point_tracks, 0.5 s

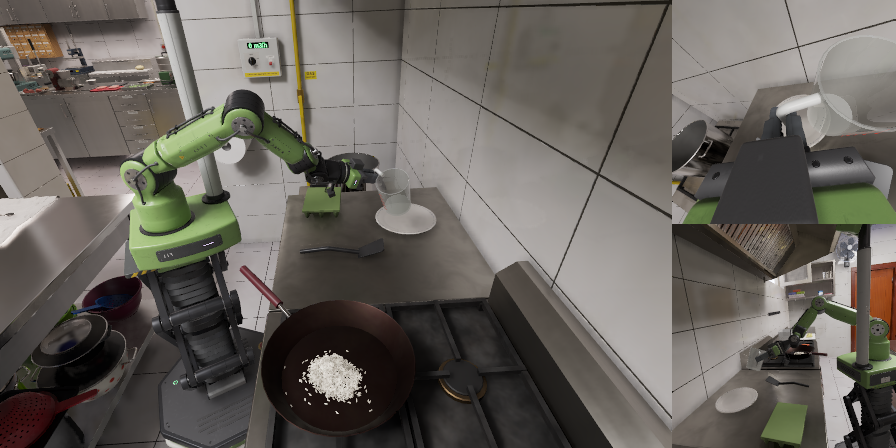R 133 -150 1072, 86 3 50, 37 65 -66, 11. Camera 672, -4 -84 -54
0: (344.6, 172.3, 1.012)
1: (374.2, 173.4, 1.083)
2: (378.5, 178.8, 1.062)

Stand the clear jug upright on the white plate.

0: (356.7, 166.9, 1.115)
1: (378.5, 176.6, 1.199)
2: (382.0, 178.5, 1.184)
